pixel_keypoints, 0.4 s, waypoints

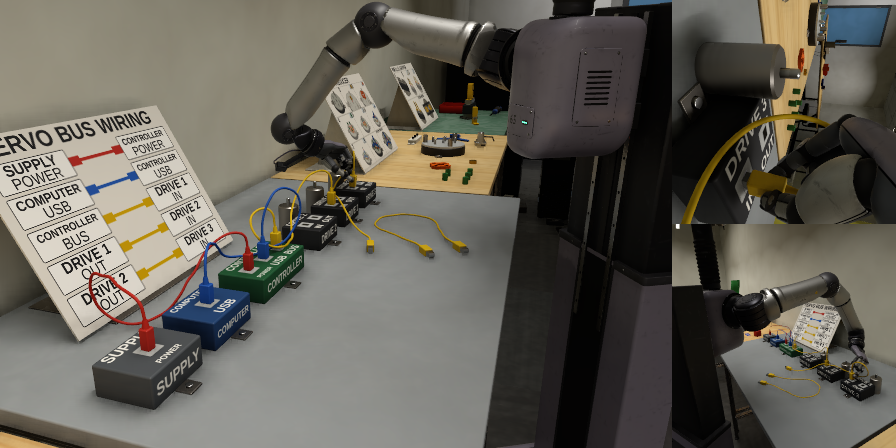R 36 -110 1370, 63 78 4, 46 -41 79, 1, tips 8 31 103, 13 50 105, 6 38 53, -8 36 47. Base. Camera 1209, 0 -95 -31

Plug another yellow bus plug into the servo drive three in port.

R482381501512442502515438498t508531483i508466479m500500500r500500500 B500500500
